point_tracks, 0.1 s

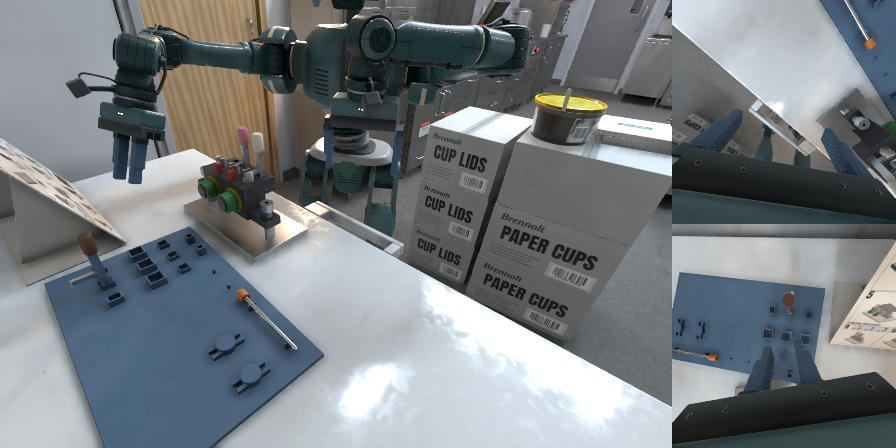R -384 -90 628, -20 96 19, -91 -26 33, 30. L 47 -112 635, -2 83 56, -98 -13 17, 110. Base. Camera 498, 2 -83 -56
0: (132.5, 107.4, 0.605)
1: (136.2, 177.0, 0.620)
2: (117.3, 171.3, 0.636)
10: (364.9, 96.4, 0.568)
11: (326.5, 159.5, 0.646)
12: (395.5, 166.9, 0.624)
base: (0.000, 0.000, 0.000)

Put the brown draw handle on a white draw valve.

0: (107.6, 123.4, 0.585)
1: (110.5, 195.2, 0.595)
2: (90.2, 188.2, 0.614)
10: (364.8, 96.3, 0.568)
11: (326.5, 159.3, 0.646)
12: (395.5, 166.7, 0.624)
